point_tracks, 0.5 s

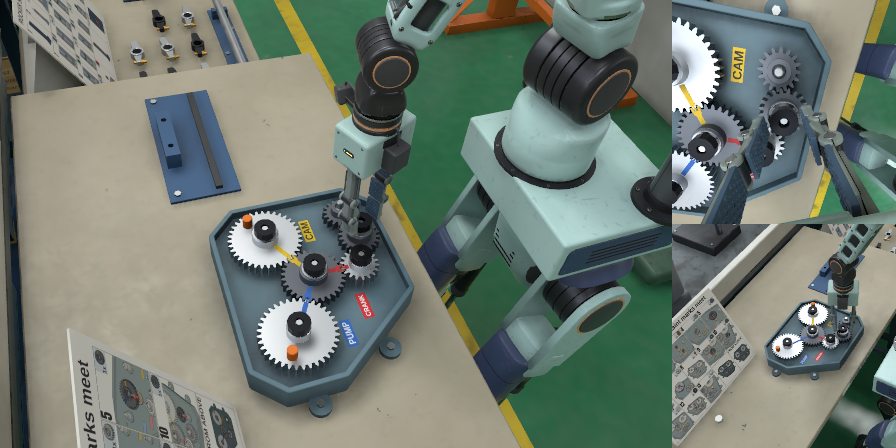R 40 -16 980, -7 65 76, 71 -50 49, 40. Base. Camera 828, 7 -65 -75
0: (370.4, 153.8, 0.889)
1: (347.4, 222.6, 0.965)
2: (375.3, 202.6, 0.994)
base: (0.000, 0.000, 0.000)

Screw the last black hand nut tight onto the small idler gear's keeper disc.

0: (370.6, 153.8, 0.889)
1: (352.6, 218.9, 0.970)
2: (370.3, 206.2, 0.989)
